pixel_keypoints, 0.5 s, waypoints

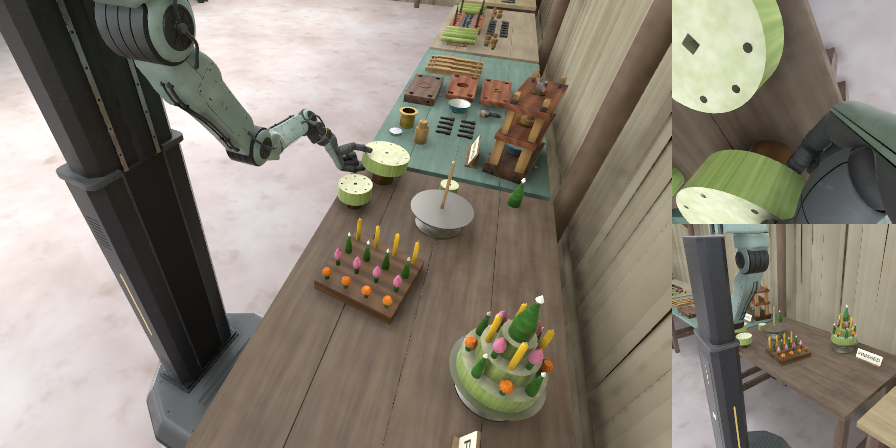R 111 -241 1407, 98 -3 19, -10 76 64, 24, tips 19 27 149, 19 88 149, 8 54 75, -13 51 67. Base. Camera 847, 2 -75 -66

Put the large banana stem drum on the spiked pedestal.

R520377370557368370556380365t502528492i504471492m500500500r500500500
